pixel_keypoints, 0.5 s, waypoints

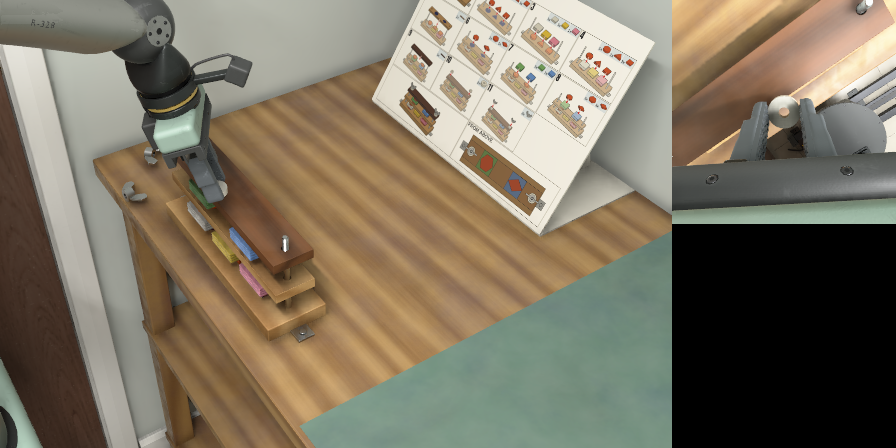R -151 -50 1105, 28 72 63, 5 65 -76, 27. Camera 1662, 0 -76 -65

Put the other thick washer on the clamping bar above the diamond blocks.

R405347434440463430440478448
